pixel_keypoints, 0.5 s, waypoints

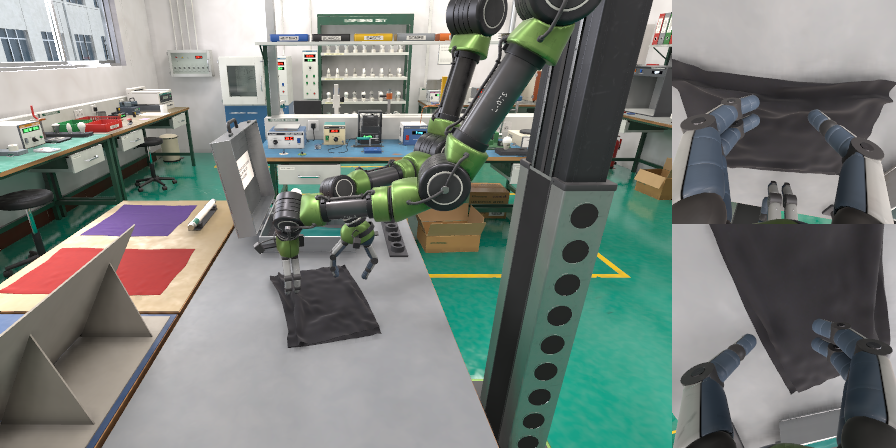R 40 132 1110, -15 94 31, -99 -14 -6, 62, tips 0 -40 146, 12 39 147, -12 38 147. L -123 153 1074, 1 92 39, -27 -37 89, 54, tips 0 36 146, 12 -35 147, -12 -35 147. Base. Camera 634, -1 -92 -39

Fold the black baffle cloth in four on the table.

R513539523528596527496597531t500500500i500500500 L451553524451600525455625520t500501500i500499500m500499500 B500500500
